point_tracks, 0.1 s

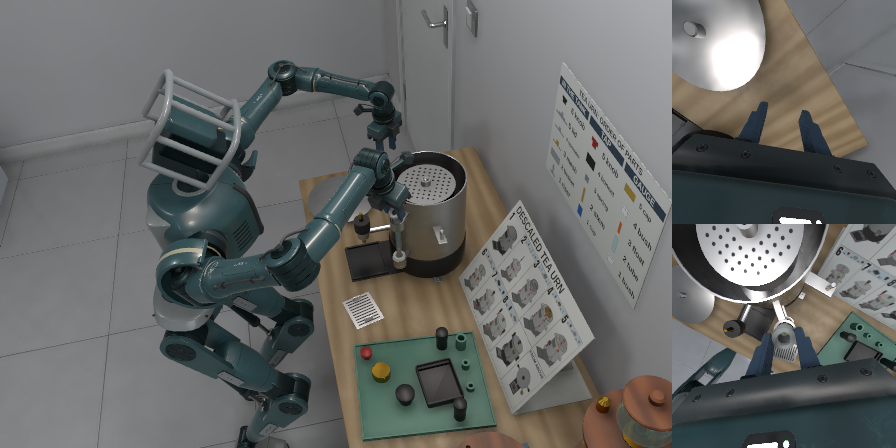R 142 -31 1585, 31 48 82, 76 39 -51, 30. L 157 -228 2014, 12 69 72, 67 -59 45, 44. Base. Camera 1432, -11 -69 -71
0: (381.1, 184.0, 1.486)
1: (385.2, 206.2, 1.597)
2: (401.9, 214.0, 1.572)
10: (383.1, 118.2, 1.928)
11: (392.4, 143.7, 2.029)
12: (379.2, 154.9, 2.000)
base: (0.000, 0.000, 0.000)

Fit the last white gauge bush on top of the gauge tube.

0: (387.9, 177.4, 1.496)
1: (389.0, 207.1, 1.597)
2: (401.3, 212.9, 1.578)
10: (383.2, 118.2, 1.928)
11: (392.4, 143.7, 2.029)
12: (379.3, 155.0, 2.000)
